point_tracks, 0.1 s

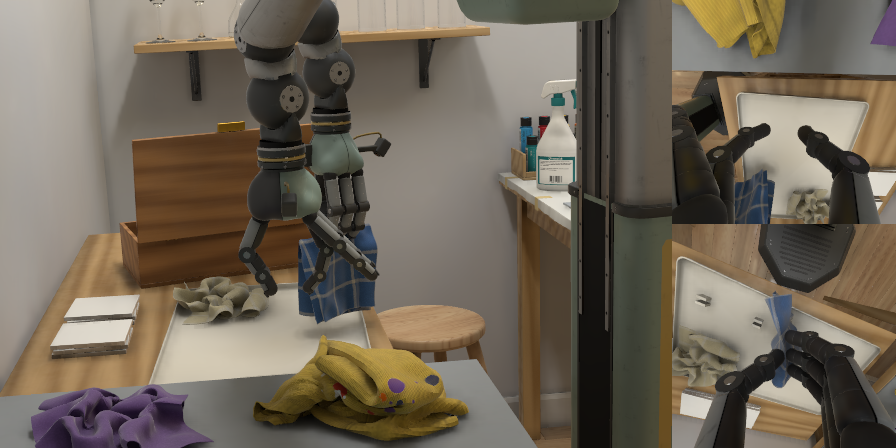R -1 7 1597, 4 98 21, 52 16 -84, 0, tips 0 -8 144, 23 10 147, 0 9 146, -23 10 147. L -58 73 1350, 5 98 21, -100 6 -3, 31, tips 0 25 145, 23 -103 129, 0 -23 146, -23 -102 130. Base. Camera 511, -5 -98 -22
0: (331.0, 148.3, 1.573)
1: (330.8, 226.8, 1.606)
2: (337.7, 228.9, 1.589)
3: (0.000, -0.008, 0.144)
4: (0.023, 0.010, 0.147)
5: (0.000, 0.009, 0.146)
6: (-0.023, 0.010, 0.147)
10: (282.7, 187.7, 1.324)
11: (268.8, 282.2, 1.349)
12: (308.9, 279.6, 1.351)
13: (0.000, 0.025, 0.145)
14: (0.023, -0.103, 0.129)
15: (0.000, -0.023, 0.146)
16: (-0.023, -0.102, 0.130)
base: (0.000, 0.000, 0.000)

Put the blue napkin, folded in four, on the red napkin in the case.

0: (337.5, 145.5, 1.602)
1: (336.1, 222.5, 1.635)
2: (344.6, 224.3, 1.620)
3: (0.000, -0.007, 0.144)
5: (0.000, 0.004, 0.144)
10: (282.8, 187.4, 1.324)
11: (268.9, 281.9, 1.349)
12: (308.9, 279.3, 1.351)
13: (0.000, 0.026, 0.145)
15: (0.000, -0.023, 0.147)
16: (-0.023, -0.103, 0.128)
